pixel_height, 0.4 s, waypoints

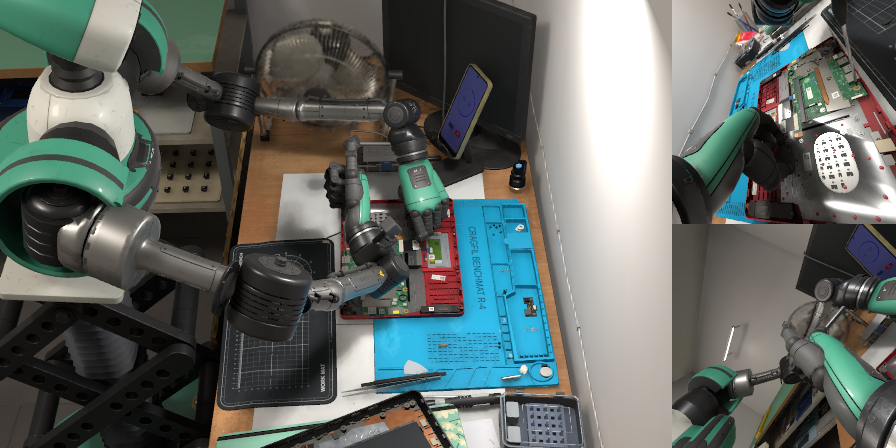R -101 1031 1251, -85 -35 39, 46 -13 88, 0, tips 54 100 77, 23 46 56, 5 44 53, -12 42 46, -29 40 44. L 75 1236 1296, 1 100 -1, -29 2 96, 1, tips 18 -35 107, 18 -59 108, 6 -43 74, -10 -40 66, -22 -39 60. Base. Camera 1246, -4 68 73, 100 6 0

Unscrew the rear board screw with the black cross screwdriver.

R309171214500471501500t501500500i500502499m500503499r500502500l499502499 L414235003501500501501t500500499i500499501m500500500r500500500l500500500 B500500500
